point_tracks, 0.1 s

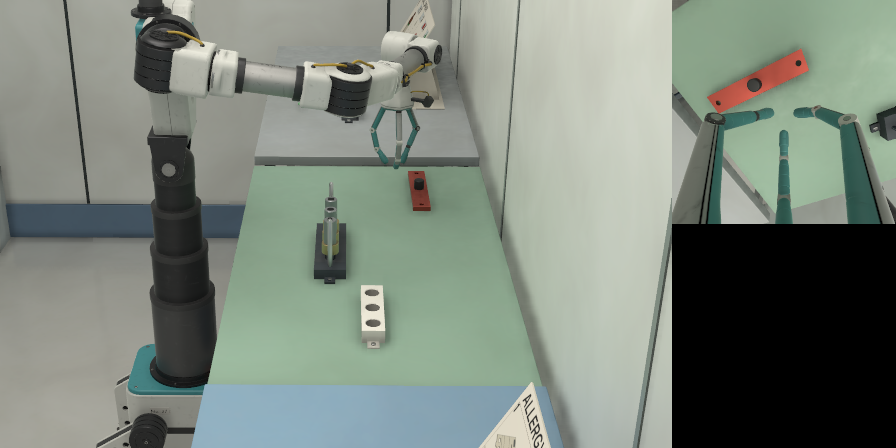R 148 -158 2604, -1 90 44, -82 24 -52, 35, tips 0 -24 199, 20 12 199, -21 12 199. Base. Camera 1109, 0 -90 -44
0: (395.6, 115.0, 2.552)
1: (402.4, 157.8, 2.619)
2: (385.1, 162.4, 2.590)
3: (0.000, -0.024, 0.199)
4: (0.020, 0.012, 0.199)
5: (-0.021, 0.012, 0.199)
base: (0.000, 0.000, 0.000)

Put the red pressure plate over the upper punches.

0: (412.7, 120.3, 2.584)
1: (418.4, 161.7, 2.654)
2: (403.9, 167.6, 2.620)
3: (0.000, -0.024, 0.200)
4: (0.021, 0.012, 0.199)
